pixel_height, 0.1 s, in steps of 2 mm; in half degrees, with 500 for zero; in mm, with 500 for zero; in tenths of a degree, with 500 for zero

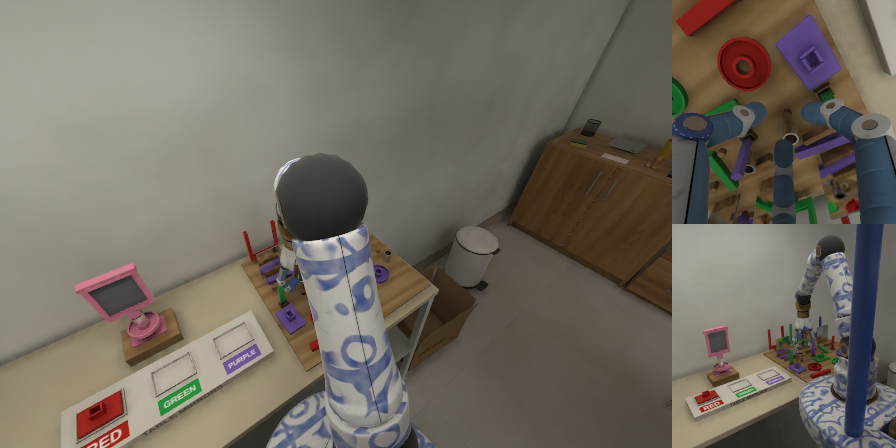R -94 629 496, -1 100 0, -87 0 49, 35, tips 0 -26 147, 23 13 146, -22 13 146. Base. Camera 1618, 0 65 76, 100 0 0

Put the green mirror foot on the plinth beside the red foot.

R318275490500502499501t500500500i500500500m499500500 B500500500
